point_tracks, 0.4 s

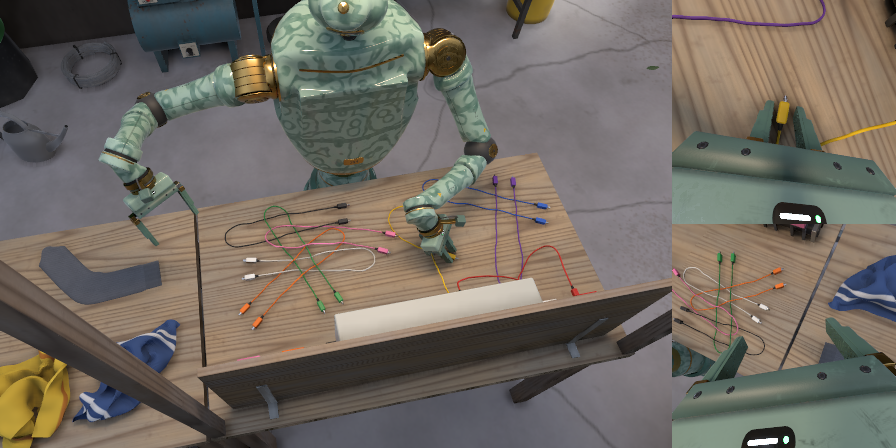R -397 2 1217, 38 73 57, -69 63 -35, 110. L 330 87 1439, 53 59 60, -38 81 -46, 28. Base. Camera 1320, -1 -49 -87
0: (143.8, 186.0, 1.149)
1: (194.2, 207.4, 1.239)
2: (151.3, 241.0, 1.194)
10: (431.9, 228.7, 1.366)
11: (446.8, 260.0, 1.427)
12: (451.3, 246.0, 1.450)
base: (0.000, 0.000, 0.000)

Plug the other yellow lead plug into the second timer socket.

0: (143.9, 186.1, 1.149)
1: (194.2, 207.5, 1.239)
2: (151.4, 241.0, 1.194)
10: (431.3, 229.6, 1.371)
11: (446.1, 260.8, 1.433)
12: (450.7, 246.9, 1.455)
